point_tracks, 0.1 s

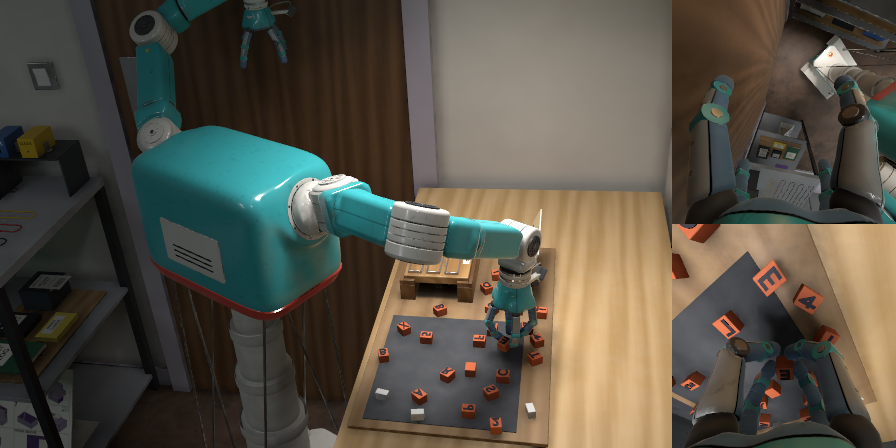R 345 220 1637, 4 89 46, -4 46 -89, 22, tips 0 -15 119, 10 0 118, 0 21 122, -19 0 122. L -187 -438 2153, 11 86 50, 74 26 -62, 126, tips 0 73 123, 73 0 123, 0 -73 123, -73 0 123. Base. Camera 1092, -11 -86 -50
0: (513.4, 282.6, 1.582)
1: (508.3, 328.5, 1.656)
2: (511.6, 341.0, 1.618)
3: (0.000, -0.015, 0.119)
4: (0.010, 0.000, 0.118)
5: (0.000, 0.021, 0.122)
6: (-0.019, 0.000, 0.122)
10: (255.9, 8.3, 2.093)
11: (282.8, 58.0, 2.108)
12: (244.0, 50.3, 2.198)
13: (0.000, 0.073, 0.123)
14: (0.073, 0.000, 0.123)
15: (0.000, -0.073, 0.123)
16: (-0.073, 0.000, 0.123)
base: (0.000, 0.000, 0.000)

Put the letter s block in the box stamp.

0: (512.9, 282.9, 1.582)
1: (508.2, 330.9, 1.649)
2: (510.3, 339.0, 1.625)
3: (0.000, -0.014, 0.120)
4: (0.009, 0.000, 0.117)
5: (0.000, 0.009, 0.118)
6: (-0.009, 0.000, 0.118)
10: (255.9, 8.3, 2.093)
11: (282.9, 58.0, 2.108)
12: (244.1, 50.3, 2.198)
